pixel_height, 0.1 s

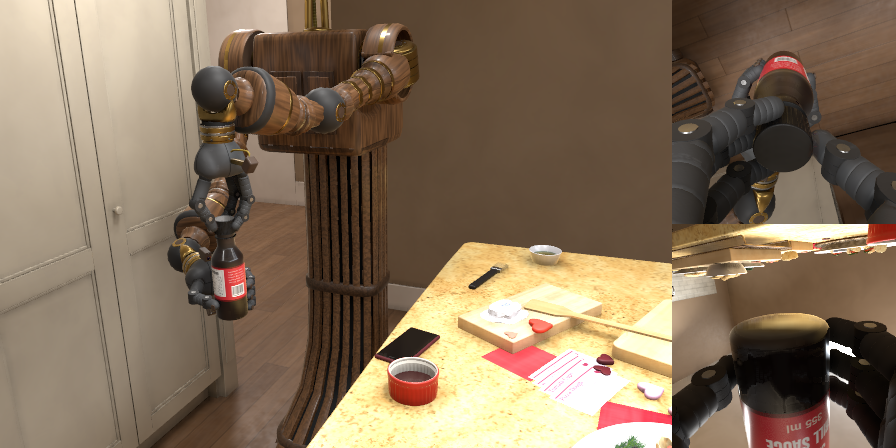R -212 460 1043, 56 10 -82, 83 -1 56, 52, tips 0 -36 144, 23 34 146, 0 33 146, -23 33 146. L -212 302 1037, -2 100 4, -73 1 -68, 33, tips 0 25 145, 23 -9 146, 0 -25 146, -23 -11 146. Camera 597, -1 29 96, 100 3 0

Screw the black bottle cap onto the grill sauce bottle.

R231297138500500500485t500524494i500485497m500485497r500486497 L224219295496500498485t500493498i500499500m500505499r500505499
